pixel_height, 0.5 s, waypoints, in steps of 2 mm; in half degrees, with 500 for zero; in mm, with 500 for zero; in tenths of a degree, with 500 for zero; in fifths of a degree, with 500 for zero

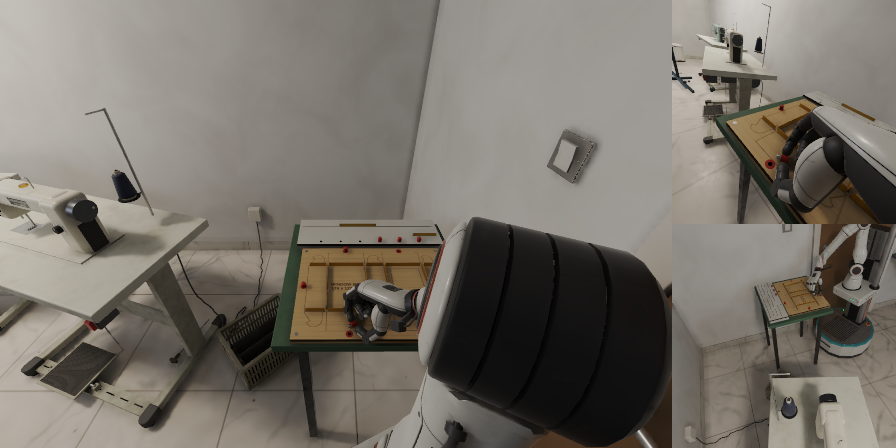R 48 654 440, -39 92 -7, -48 -15 86, 4, tips 24 49 154, 25 87 157, 9 61 105, -14 57 94, -30 55 84. Base. Head -23 36. Camera 1473, 0 59 81, 100 0 0

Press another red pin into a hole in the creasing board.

R353326409500500500499t500499500i500497499m500500500r500500500l500500500 B500500500
